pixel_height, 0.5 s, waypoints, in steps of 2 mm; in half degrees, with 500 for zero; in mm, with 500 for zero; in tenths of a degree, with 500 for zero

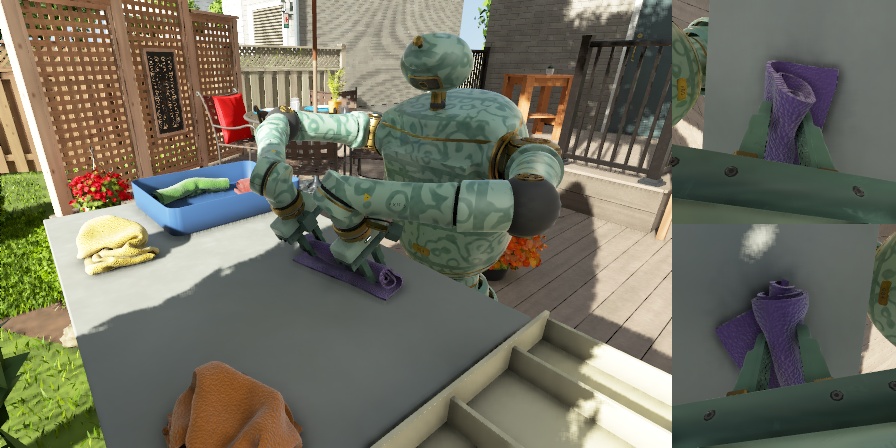R -44 399 810, 39 86 33, 60 -51 62, 27. L 84 396 690, 37 88 31, -65 48 -59, 26. Base. Camera 1232, 0 39 92, 100 -1 0

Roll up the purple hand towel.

R308247417494500508520 L368272418495500506522 B500500500
